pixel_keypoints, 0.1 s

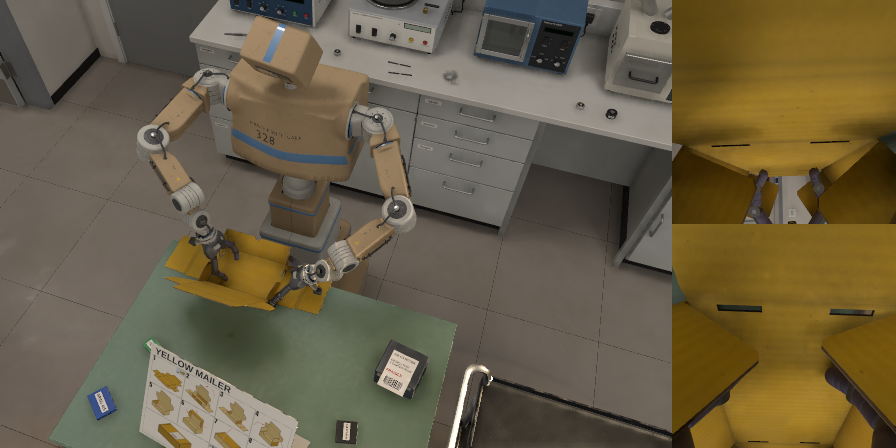R -338 138 1940, 32 66 68, 33 -75 57, 66, tips 0 -42 146, 0 42 147. L -190 182 1920, -72 20 67, -33 75 -58, 126, tips 0 94 133, 0 -93 134. Base. Camera 2506, 1 -61 -79

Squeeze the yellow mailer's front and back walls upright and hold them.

R377529504389579505399551502t500499500i500495501 L465576500431612500448557500t500493503i500512507
